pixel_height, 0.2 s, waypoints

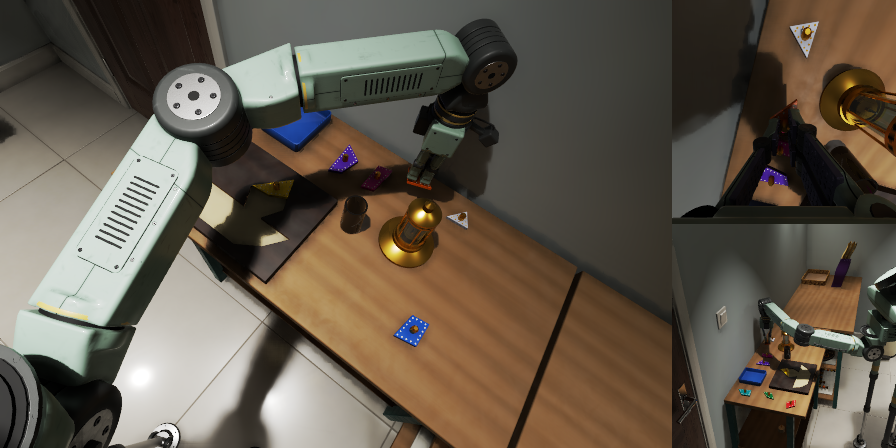R 220 523 406, 0 100 0, -30 0 -96, 10. Base. Camera 603, 9 88 47, 99 -10 0

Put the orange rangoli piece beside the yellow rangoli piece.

R411156105501513499496 B500500500
